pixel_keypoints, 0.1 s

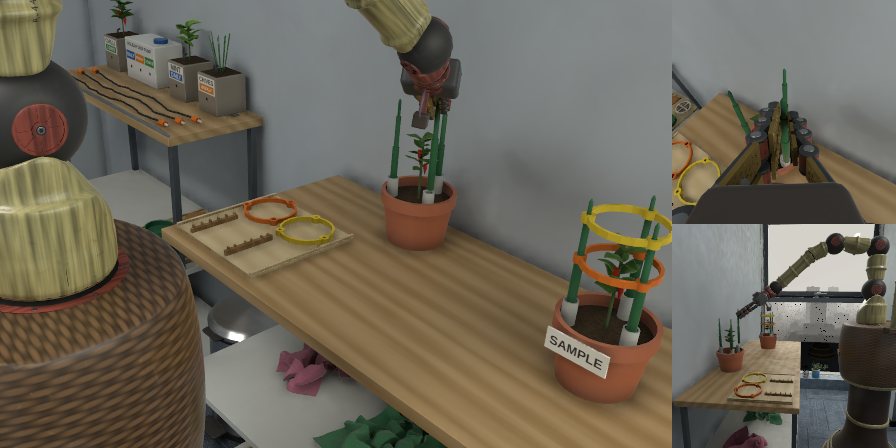R 187 -216 1336, 20 16 97, 96 15 -23, 9. Camera 1501, 3 -90 -44

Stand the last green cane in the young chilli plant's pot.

R594296507594328506605329508
